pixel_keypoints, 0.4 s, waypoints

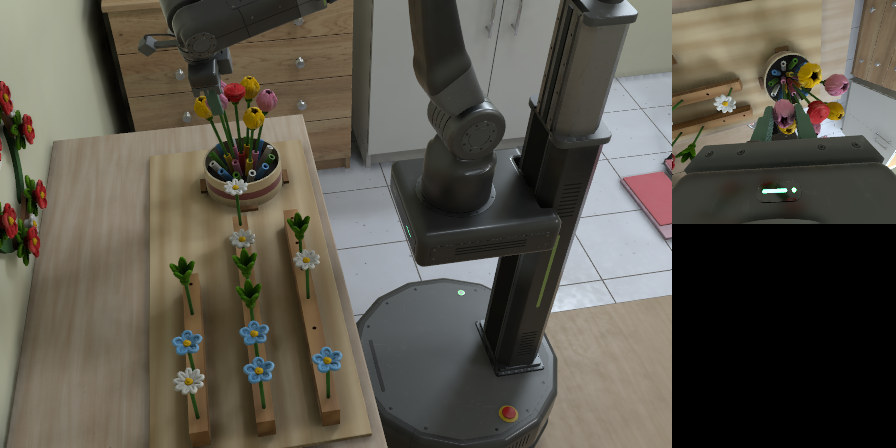R -217 -224 1339, 8 54 84, -10 -83 54, 29. Base. Camera 1030, 0 -72 -69

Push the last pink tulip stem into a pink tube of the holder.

R367254509383338509383311507 B500500500
